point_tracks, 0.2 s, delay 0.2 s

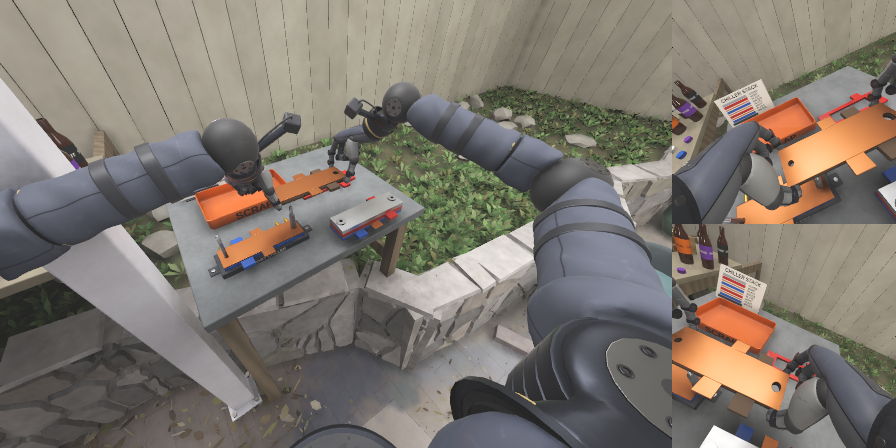R 7 -135 637, -25 80 54, -57 -57 59, 35, tips 15 12 124, 15 79 125, 6 44 63, -10 42 56, -22 41 51. L -148 -62 558, 23 58 78, 57 57 -59, 35, tips 15 -12 125, 15 -79 125, 7 -45 62, -10 -42 56, -22 -42 51. Base. Camera 466, 0 -73 -69
0: (351.0, 123.0, 0.572)
1: (344.1, 175.5, 0.621)
2: (331.9, 166.0, 0.653)
3: (0.015, 0.012, 0.124)
4: (0.015, 0.079, 0.125)
5: (0.006, 0.044, 0.063)
6: (-0.010, 0.042, 0.056)
7: (-0.022, 0.041, 0.051)
10: (241.7, 153.0, 0.464)
11: (274.8, 201.9, 0.542)
12: (264.7, 189.6, 0.574)
13: (0.015, -0.012, 0.125)
14: (0.015, -0.079, 0.125)
15: (0.007, -0.045, 0.062)
16: (-0.010, -0.042, 0.056)
17: (-0.022, -0.042, 0.051)
base: (0.000, 0.000, 0.000)

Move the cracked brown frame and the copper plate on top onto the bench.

0: (373.2, 114.7, 0.610)
1: (363.2, 163.5, 0.663)
2: (354.1, 157.4, 0.686)
3: (0.016, 0.030, 0.122)
4: (0.017, 0.063, 0.123)
6: (-0.011, 0.042, 0.056)
7: (-0.021, 0.041, 0.051)
10: (276.6, 141.3, 0.501)
11: (301.4, 186.9, 0.584)
12: (293.3, 178.9, 0.607)
13: (0.016, -0.029, 0.122)
14: (0.017, -0.062, 0.123)
15: (0.007, -0.044, 0.063)
16: (-0.010, -0.042, 0.057)
